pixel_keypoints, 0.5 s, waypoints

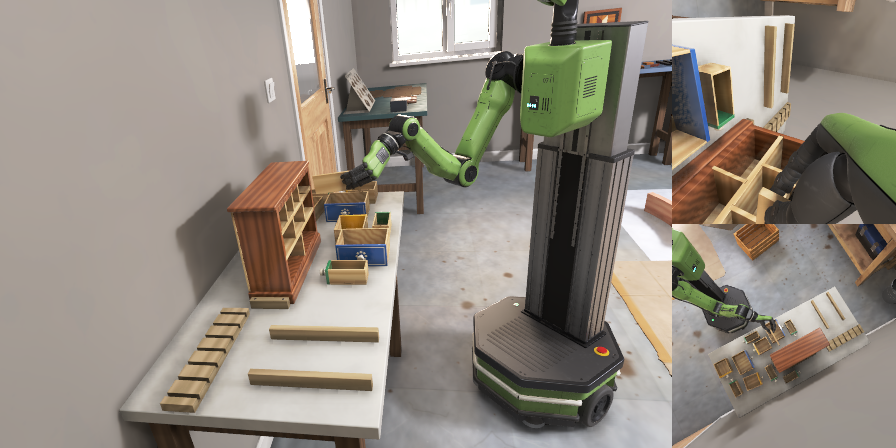R 38 -115 1267, -79 46 39, -9 54 -83, 1, tips 16 34 125, 21 51 126, 2 49 125, -13 47 121. Base. Camera 663, -11 -90 -42

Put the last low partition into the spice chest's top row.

R539407500505437500504441505t500538482i498480490m503490495r501496498 B500500500
